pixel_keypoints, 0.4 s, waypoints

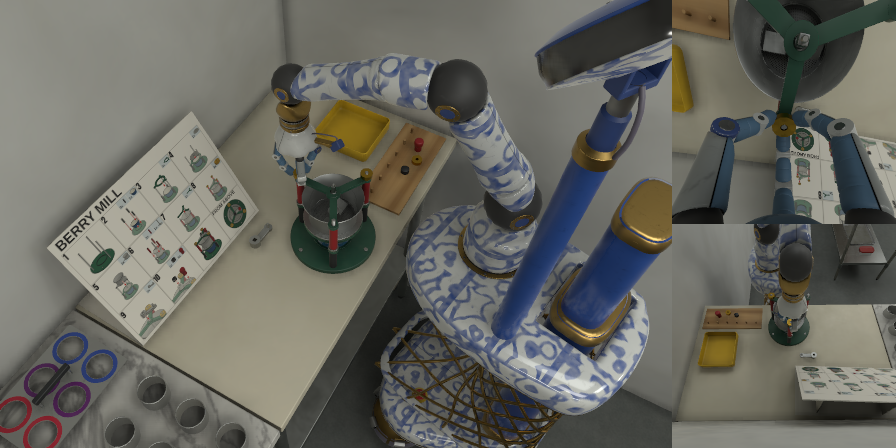R -80 -113 1341, 1 58 81, -75 54 -38, 21, tips 0 -18 147, 16 10 146, -17 9 147. Base. Camera 1222, 1 -58 -82

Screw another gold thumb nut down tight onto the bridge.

R460363500469423492457421506t500512495i489492494m514490493 B500500500
